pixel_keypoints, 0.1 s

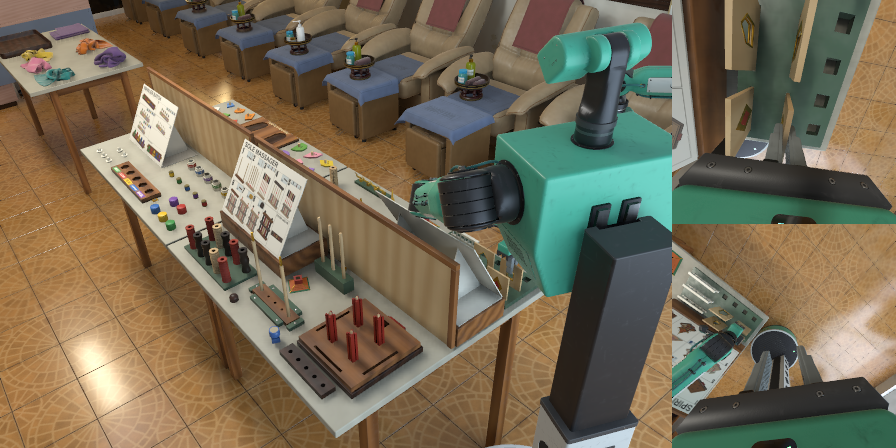R 777 -217 1723, 6 82 57, 100 -2 -8, 38. L 572 146 1941, 6 82 57, 80 -38 46, 6. Base. Camera 2166, -7 -82 -57

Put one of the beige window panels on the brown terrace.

R763342510746398508764398510 L678508489676552489671555491 B500500500
